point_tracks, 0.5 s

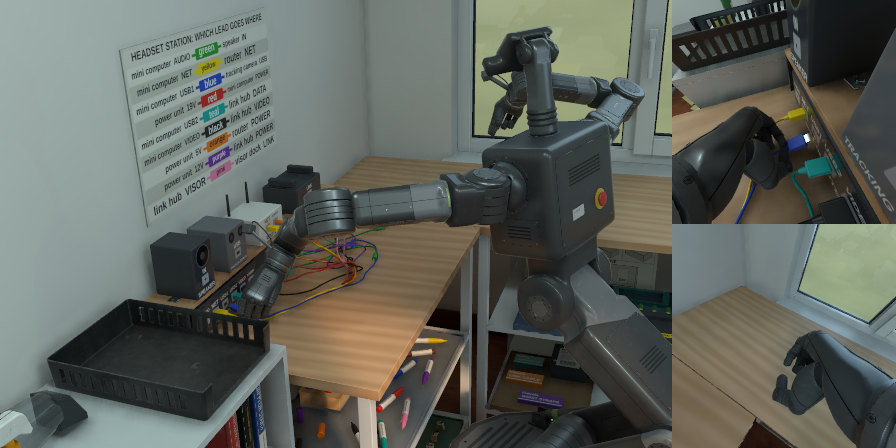R 439 -256 2244, -35 83 43, 20 -39 90, 6, tips 18 32 107, 18 63 107, 7 44 74, -10 40 66, -21 39 59. L -218 218 1860, -36 79 50, 31 -40 86, 0, tips 16 -37 107, 19 -52 109, 6 -43 69, -10 -41 61, -21 -40 55. Base. Camera 907, -6 -92 -38
0: (507.3, 95.5, 2.192)
1: (488.6, 134.7, 2.232)
2: (488.8, 132.1, 2.256)
3: (0.018, 0.032, 0.107)
4: (0.018, 0.063, 0.107)
5: (0.007, 0.044, 0.074)
6: (-0.010, 0.040, 0.066)
7: (-0.021, 0.039, 0.059)
10: (258.7, 276.9, 1.801)
11: (244.7, 313.2, 1.869)
12: (241.3, 317.5, 1.852)
13: (0.016, -0.037, 0.107)
14: (0.019, -0.052, 0.109)
15: (0.006, -0.043, 0.069)
16: (-0.010, -0.041, 0.061)
17: (-0.021, -0.040, 0.055)
base: (0.000, 0.000, 0.000)

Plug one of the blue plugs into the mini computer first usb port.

0: (507.2, 95.5, 2.193)
1: (488.6, 134.8, 2.233)
2: (488.8, 132.2, 2.256)
6: (-0.010, 0.040, 0.065)
10: (255.9, 279.2, 1.794)
11: (243.6, 313.8, 1.869)
12: (240.0, 318.4, 1.852)
13: (0.018, -0.046, 0.102)
14: (0.020, -0.043, 0.103)
15: (0.006, -0.043, 0.068)
16: (-0.010, -0.042, 0.060)
